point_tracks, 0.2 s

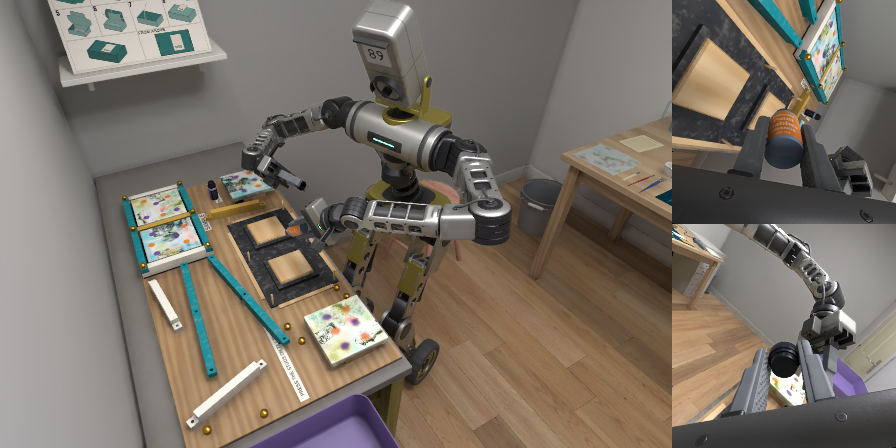R -100 -111 1227, 75 41 -52, -42 -30 -85, 27. L -99 14 1147, -69 18 70, -50 -82 -28, 29. Base. Camera 944, -1 -77 -63
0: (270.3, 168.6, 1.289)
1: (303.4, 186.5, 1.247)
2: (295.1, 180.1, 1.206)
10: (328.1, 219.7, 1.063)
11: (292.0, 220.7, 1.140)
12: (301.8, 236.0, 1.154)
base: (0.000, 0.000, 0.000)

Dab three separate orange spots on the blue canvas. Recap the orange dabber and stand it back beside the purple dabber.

0: (272.4, 169.8, 1.284)
1: (303.4, 186.0, 1.231)
2: (299.8, 183.3, 1.213)
10: (342.1, 219.0, 1.077)
11: (303.6, 213.0, 1.145)
12: (311.8, 221.7, 1.169)
